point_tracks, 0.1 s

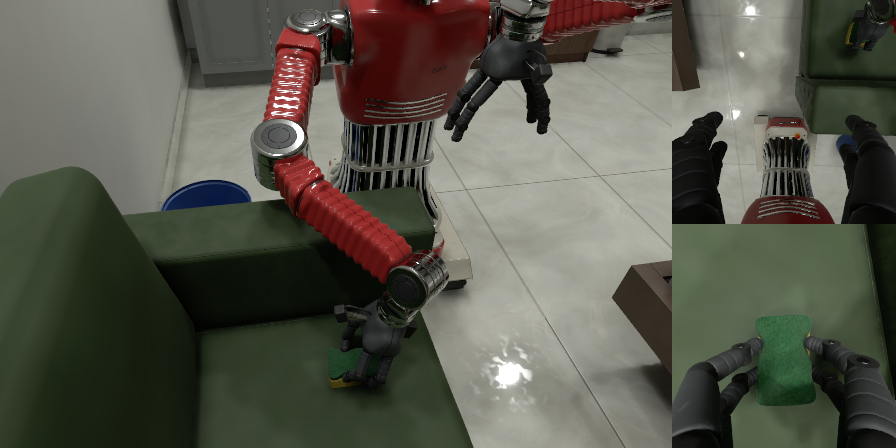R 36 249 836, -36 71 61, -5 -67 74, 44, tips 18 -30 147, 18 30 147, -18 32 147, -18 -31 147. L 268 -166 779, 0 75 67, -99 11 -13, 126, tips 18 74 147, 18 -74 147, -18 -74 147, -18 74 147. Camera 1195, 0 -75 -66
0: (383.7, 323.1, 0.763)
1: (356.9, 377.9, 0.812)
2: (353.9, 346.2, 0.860)
3: (0.018, -0.030, 0.147)
4: (0.018, 0.030, 0.147)
5: (-0.018, 0.032, 0.147)
6: (-0.018, -0.031, 0.147)
10: (513.7, 53.0, 0.699)
11: (453.3, 127.5, 0.770)
12: (535.8, 120.4, 0.788)
13: (0.018, 0.074, 0.147)
14: (0.018, -0.074, 0.147)
15: (-0.018, -0.074, 0.147)
16: (-0.018, 0.074, 0.147)

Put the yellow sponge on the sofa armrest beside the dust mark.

0: (382.1, 304.9, 0.739)
1: (354.4, 358.8, 0.794)
2: (352.1, 334.5, 0.830)
3: (0.018, -0.027, 0.146)
4: (0.018, 0.025, 0.147)
5: (-0.018, 0.026, 0.146)
6: (-0.018, -0.027, 0.146)
10: (513.6, 52.5, 0.699)
11: (453.3, 127.1, 0.770)
12: (535.7, 120.1, 0.788)
